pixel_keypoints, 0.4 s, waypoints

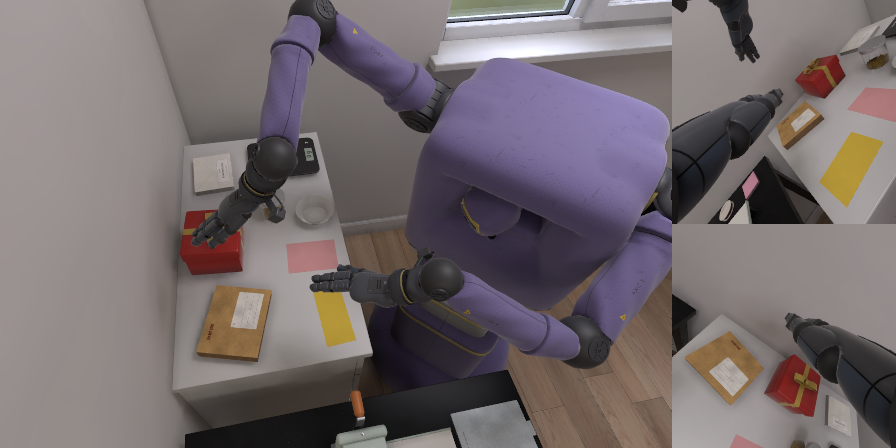R -179 25 796, 9 61 79, -99 13 2, 27, tips 51 88 63, 26 130 84, 7 130 84. L 41 149 818, -25 55 80, 96 27 11, 27, tips 51 -88 63, 26 -130 84, 7 -130 84. Camera 1721, 3 -62 -79

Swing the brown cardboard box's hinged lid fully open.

R398507600427554588402558588i500500500m500500500 L533605596528642585505634585i500500500m500500500
